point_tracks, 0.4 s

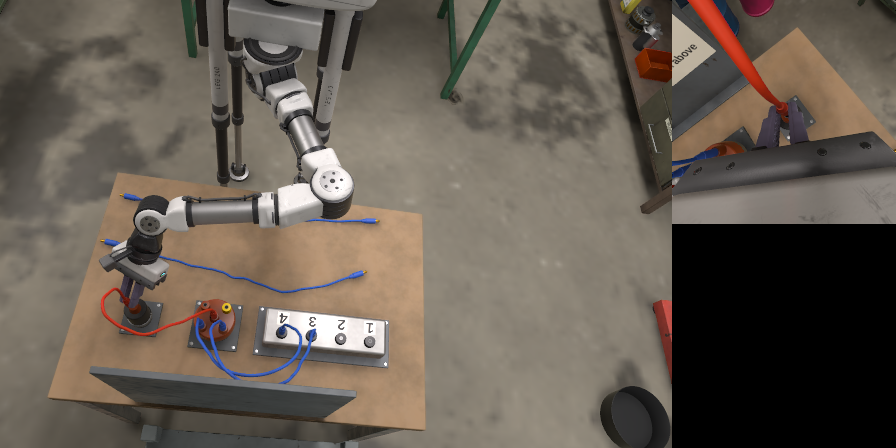R -452 164 1087, -39 81 43, -87 -48 10, 13. Base. Camera 1256, 16 -44 -88
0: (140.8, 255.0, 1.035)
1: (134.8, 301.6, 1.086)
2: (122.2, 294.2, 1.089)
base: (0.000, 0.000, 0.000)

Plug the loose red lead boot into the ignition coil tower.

0: (143.4, 255.2, 1.043)
1: (134.5, 299.9, 1.094)
2: (126.9, 295.3, 1.096)
